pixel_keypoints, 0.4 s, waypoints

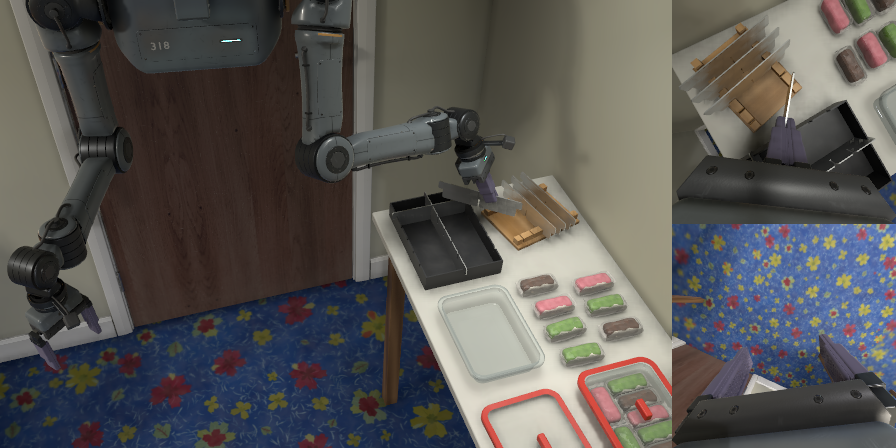R -510 233 1592, 13 75 65, -59 59 -55, 94. L 364 -66 1929, 42 76 50, -40 65 -65, 1. Base. Camera 1429, -1 -71 -70

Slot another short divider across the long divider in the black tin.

R217614500 L609406494628461503627455501 B500500500
